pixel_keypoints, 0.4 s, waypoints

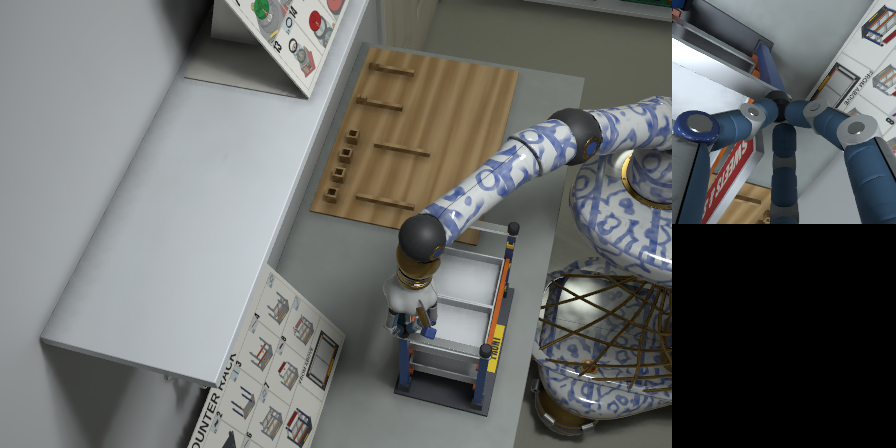R 120 179 1527, -6 62 78, -97 -23 12, 8, tips 0 -14 147, 8 5 147, -10 6 147. Base. Camera 1684, -8 -54 -84

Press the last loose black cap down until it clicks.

R575594504571653504560648503t500506500i496498499m503499499 B500500500
